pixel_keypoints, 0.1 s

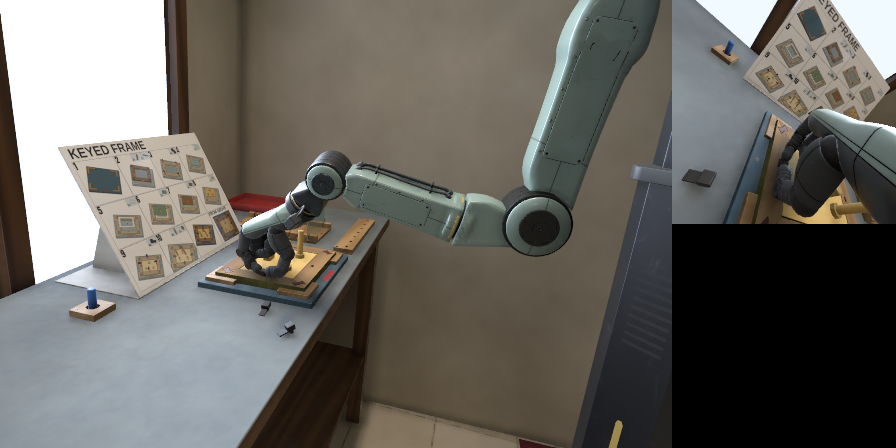R -145 101 897, -7 91 40, -88 -25 40, 1, tips 22 41 128, 24 69 131, 8 54 76, -13 51 68. Base. Camera 374, 7 -96 -28

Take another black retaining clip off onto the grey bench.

R429488498431571501424568496t502512495i503487492m500500500r500499500 B500500500
